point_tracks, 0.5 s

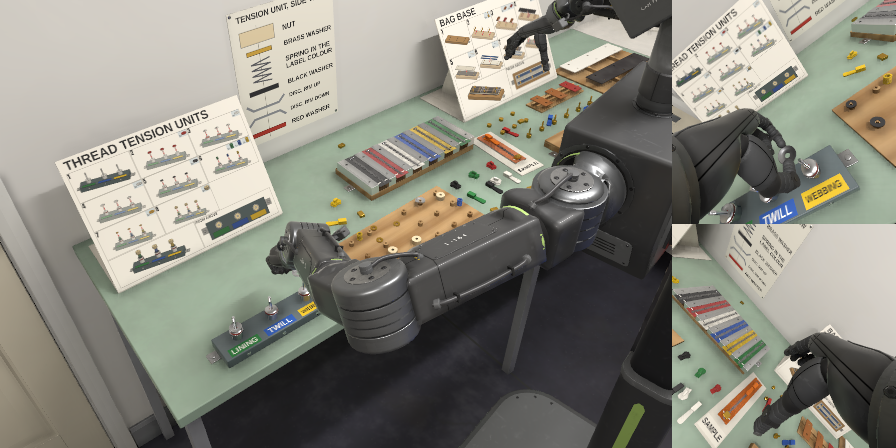R 446 -381 1394, 4 76 65, -72 -43 54, 81, tips 13 -10 103, 18 89 104, 3 90 105, -11 90 102, -24 88 86. L -76 98 1179, 15 69 71, 65 47 -59, 10, tips 14 -23 91, 15 -54 92, 6 -37 56, -8 -35 50, -18 -34 45. Base. Camera 933, -4 -76 -65
0: (534.8, 9.2, 1.316)
1: (545.4, 66.2, 1.366)
2: (506.8, 54.2, 1.421)
3: (0.013, -0.010, 0.103)
4: (0.018, 0.089, 0.104)
5: (0.003, 0.090, 0.105)
6: (-0.011, 0.090, 0.102)
7: (-0.024, 0.088, 0.086)
10: (283.8, 231.6, 1.094)
11: (301.0, 276.8, 1.170)
12: (291.8, 268.9, 1.188)
13: (0.014, -0.023, 0.091)
14: (0.015, -0.054, 0.092)
15: (0.006, -0.037, 0.056)
16: (-0.008, -0.035, 0.050)
17: (-0.018, -0.034, 0.045)
base: (0.000, 0.000, 0.000)

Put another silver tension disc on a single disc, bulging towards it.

0: (534.7, 9.2, 1.316)
1: (545.4, 66.2, 1.366)
2: (506.8, 54.2, 1.421)
10: (251.7, 253.4, 1.065)
11: (269.6, 296.7, 1.145)
12: (263.5, 291.1, 1.157)
13: (0.014, -0.026, 0.090)
14: (0.015, -0.050, 0.091)
